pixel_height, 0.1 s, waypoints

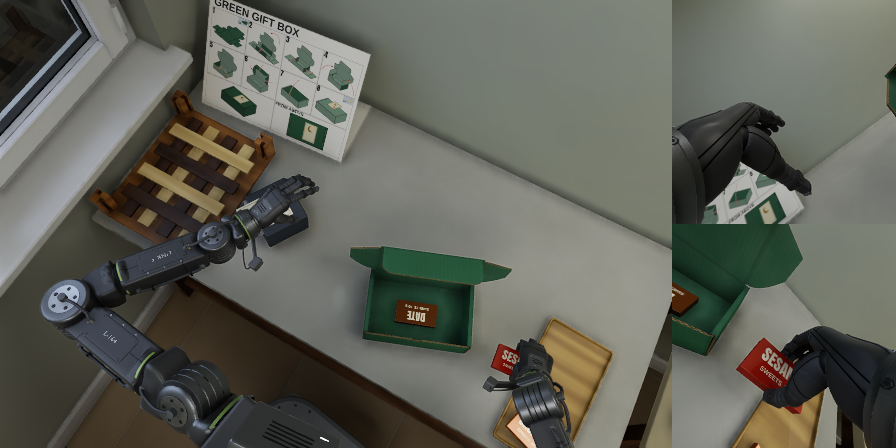R 376 1201 179, 1 100 0, 40 0 92, 47, tips 13 8 104, 18 68 105, 3 68 105, -10 68 102, -23 64 92. L -68 1108 499, 69 62 38, -44 77 -46, 80, tips 12 7 104, 18 -85 105, 3 -86 106, -10 -86 102, -23 -85 87. Base. Camera 1316, 0 93 38, 100 0 0

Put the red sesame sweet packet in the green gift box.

R477339116500488501486t500515498i499491499m501494499r500498500l500500500 L303203208500501500499t500499500i500500500m500500500r500500500l500501501 B500501499
